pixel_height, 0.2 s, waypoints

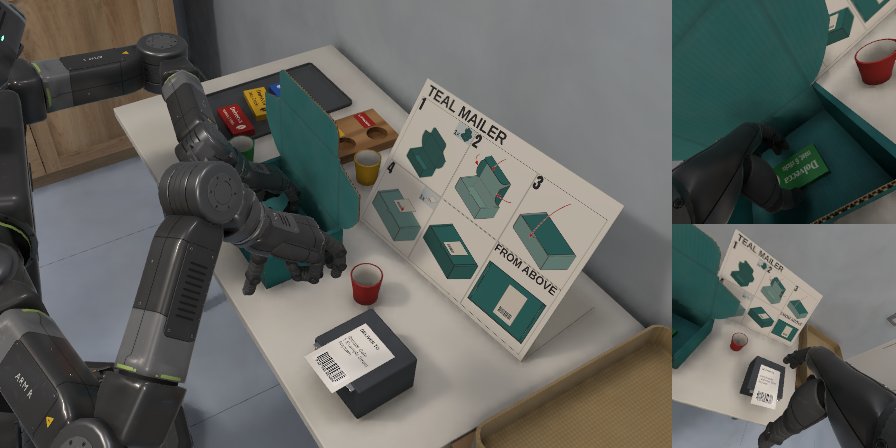R -50 725 640, 0 100 0, 94 0 34, 96, tips 15 -12 123, 24 105 124, 6 106 125, -10 40 67, -21 39 60. L -108 932 967, 1 100 0, -86 1 -51, 57, tips 15 -11 124, 24 -83 125, 6 -83 125, -10 -40 66, -21 -39 60. Base. Camera 974, 1 70 72, 100 -1 0

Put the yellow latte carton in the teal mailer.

R291275250500500500500t500500500i500500500m499500500r500499501l500500500 L259179112500500500501t500500500i500500500m500500500r500500500l500500500 B500500500
